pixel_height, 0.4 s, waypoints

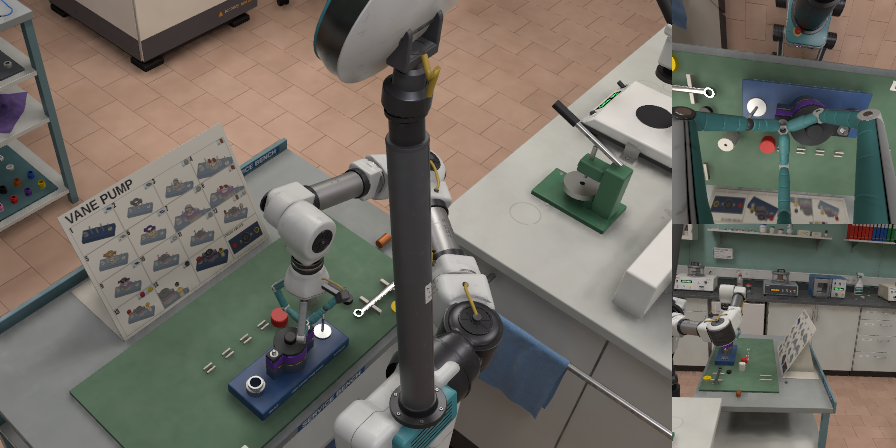R -4 1279 945, 0 100 0, -91 0 -41, 11, tips 0 -13 167, 9 5 168, -10 6 167. Camera 1375, 3 72 70, 100 -5 0

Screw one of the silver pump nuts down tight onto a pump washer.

R304332091500500500497t500501500i499500500m502499499
